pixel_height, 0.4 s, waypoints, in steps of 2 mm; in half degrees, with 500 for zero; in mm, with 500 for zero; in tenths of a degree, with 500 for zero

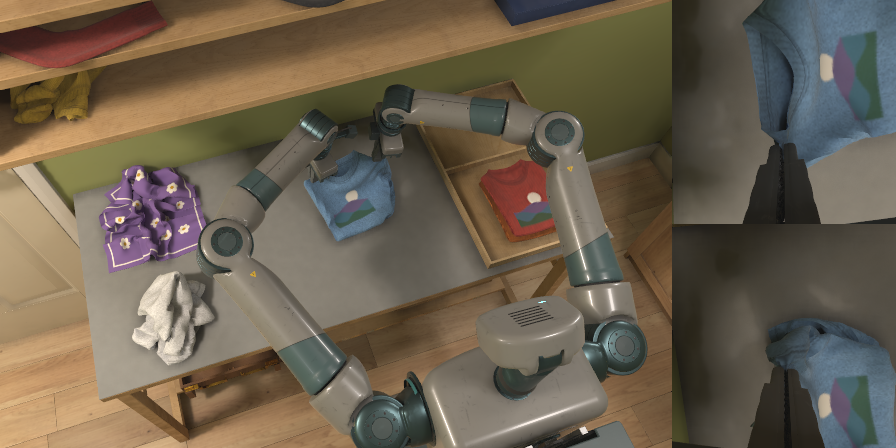R 99 1258 912, -12 98 17, 14 19 -97, 2. L -65 1258 848, -7 98 19, 50 20 -84, 2. Base. Camera 2191, -1 87 49, 100 1 0

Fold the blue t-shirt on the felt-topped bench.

R377155467500500500498 L313175468500501500498 B500500500
